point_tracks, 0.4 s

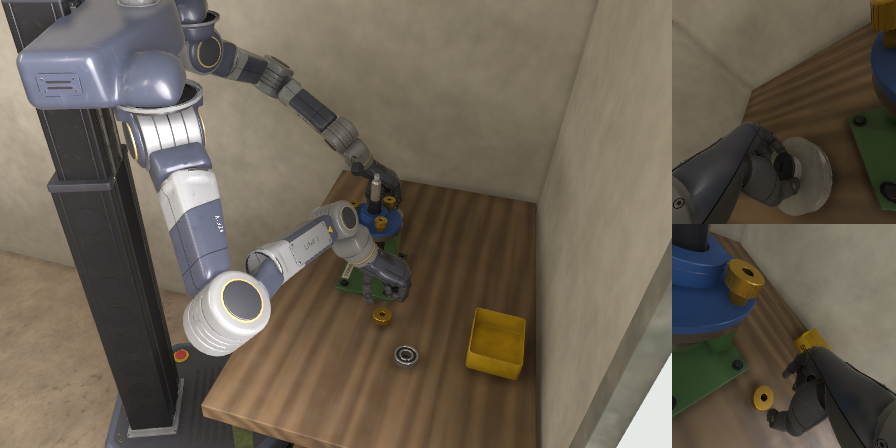R 103 151 1082, -2 82 58, 99 -5 11, 32, tips 15 14 124, 15 79 125, 6 43 74, -10 40 66, -21 39 59. L 121 -40 1370, -2 82 58, -99 5 -10, 19, tips 17 -23 124, 17 -70 125, 6 -45 63, -10 -42 56, -22 -41 51. Base. Camera 821, 2 -81 -58
0: (389.9, 250.5, 1.013)
1: (372.7, 297.5, 1.079)
2: (397.6, 295.8, 1.085)
3: (0.015, 0.014, 0.124)
4: (0.015, 0.079, 0.125)
5: (0.006, 0.043, 0.074)
6: (-0.010, 0.040, 0.066)
7: (-0.021, 0.039, 0.059)
10: (384.9, 167.0, 1.300)
11: (374.3, 208.0, 1.368)
12: (389.0, 207.3, 1.371)
13: (0.017, -0.023, 0.124)
14: (0.017, -0.070, 0.125)
15: (0.006, -0.045, 0.063)
16: (-0.010, -0.042, 0.056)
17: (-0.022, -0.041, 0.051)
base: (0.000, 0.000, 0.000)

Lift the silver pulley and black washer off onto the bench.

0: (389.8, 250.6, 1.013)
1: (372.6, 297.6, 1.079)
2: (397.5, 295.9, 1.085)
10: (384.7, 168.9, 1.303)
11: (377.0, 209.5, 1.371)
12: (385.9, 209.1, 1.374)
13: (0.020, -0.051, 0.115)
14: (0.020, -0.042, 0.115)
15: (0.007, -0.045, 0.063)
17: (-0.021, -0.040, 0.052)
